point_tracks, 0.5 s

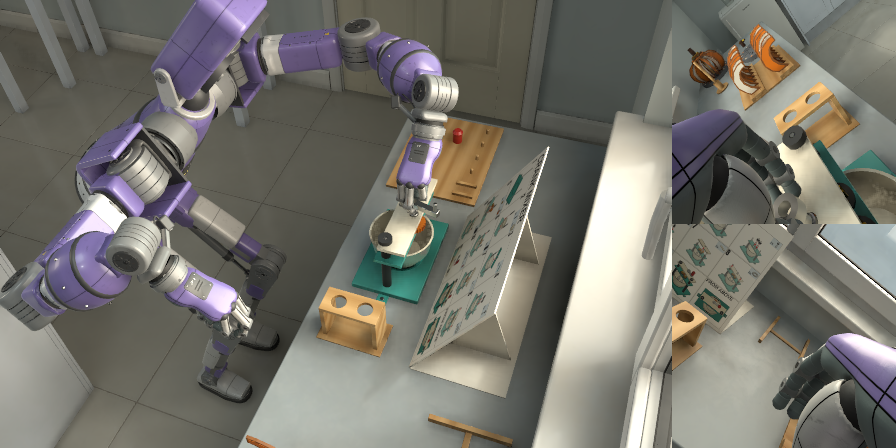R -191 170 1255, 8 66 75, 95 18 -26, 40, tips 15 19 124, 23 74 125, 6 74 125, -10 40 66. L 155 -48 1490, 12 68 72, 41 -70 59, 17, tips 15 -29 124, 24 -60 125, 6 -63 125, -10 -43 56. Base. Camera 1287, -8 -66 -75
0: (208.7, 280.3, 1.165)
1: (207.3, 319.1, 1.262)
2: (239.3, 326.6, 1.247)
3: (0.015, 0.019, 0.124)
4: (0.023, 0.074, 0.125)
5: (0.006, 0.074, 0.125)
6: (-0.010, 0.040, 0.066)
10: (409.1, 155.0, 1.403)
11: (414.9, 193.2, 1.501)
12: (408.5, 205.6, 1.479)
13: (0.015, -0.029, 0.124)
14: (0.024, -0.060, 0.125)
15: (0.006, -0.063, 0.125)
16: (-0.010, -0.043, 0.056)
base: (0.000, 0.000, 0.000)

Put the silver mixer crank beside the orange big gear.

0: (208.7, 280.3, 1.165)
1: (207.2, 319.1, 1.263)
2: (239.4, 326.6, 1.247)
3: (0.014, 0.019, 0.124)
10: (408.8, 159.4, 1.414)
11: (413.3, 199.8, 1.506)
12: (409.6, 207.1, 1.493)
13: (0.016, -0.044, 0.120)
14: (0.023, -0.053, 0.123)
15: (0.006, -0.056, 0.122)
16: (-0.010, -0.042, 0.056)
